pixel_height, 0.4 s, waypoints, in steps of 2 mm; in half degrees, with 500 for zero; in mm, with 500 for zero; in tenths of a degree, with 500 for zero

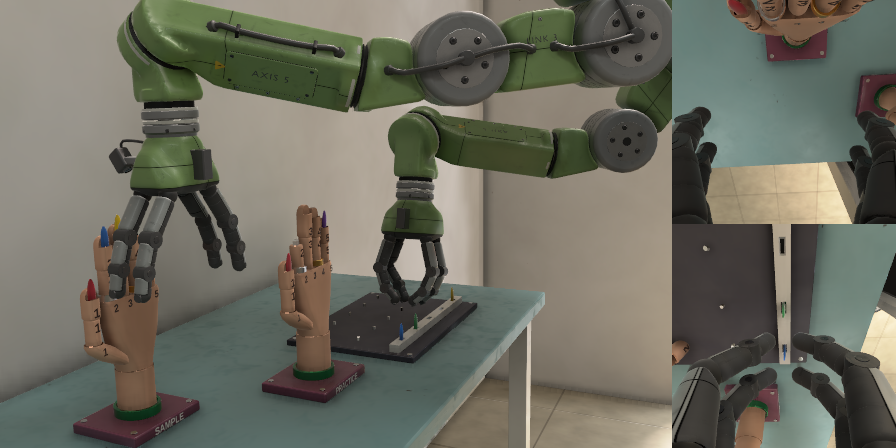R 104 302 1113, -9 98 -18, 89 0 -46, 14, tips 19 -15 146, 18 15 146, -18 15 147, -18 -15 147. L -175 178 782, 1 100 0, 54 0 84, 126, tips 18 74 147, 18 -74 147, -18 -74 147, -18 74 147. Base. Camera 1185, -1 16 99, 100 3 0

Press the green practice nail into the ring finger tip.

R411297438499501500499t500500500i500499500m500499500r500500500 L181271504 B500500500
